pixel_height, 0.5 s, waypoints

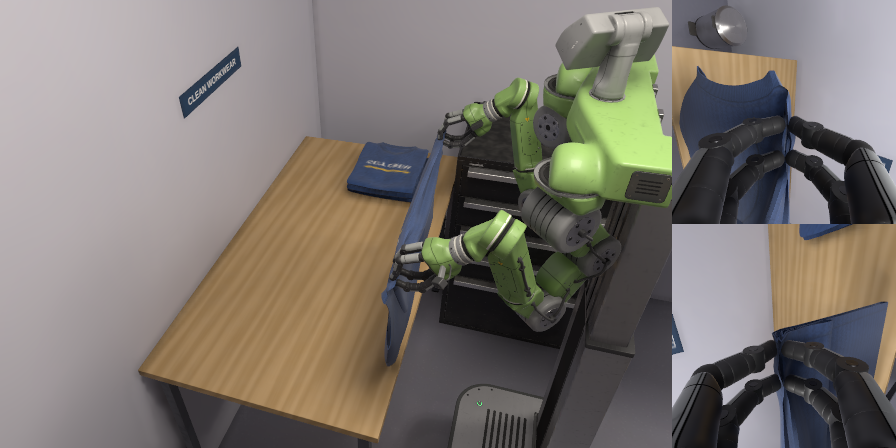R 284 865 1442, -74 63 24, 59 78 -20, 1, tips 18 -11 145, 18 5 142, -18 7 143, -18 -9 144. L 100 864 870, -74 63 23, -59 -78 20, 0, tips 18 10 144, 18 -7 143, -18 -7 143, -18 9 145. Base. Camera 1344, -3 63 77, 100 4 0

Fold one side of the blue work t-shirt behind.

R443136478500500500499t501530481i500464473m500463471r500540470 L398274479500500500499t500472482i500538471m500538471r500460469 B500500500
